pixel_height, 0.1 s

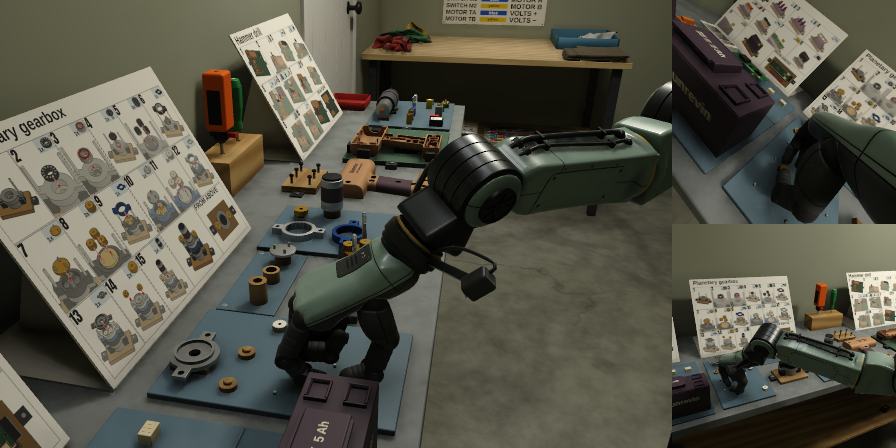R -4 432 531, -6 100 0, -100 -6 -4, 1, tips 22 41 128, 24 70 131, 8 52 89, -13 49 79. Camera 437, 0 42 91, 100 0 0

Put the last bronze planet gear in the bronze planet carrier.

R331381010500500500499t501504498i501496498m500500496r500500496
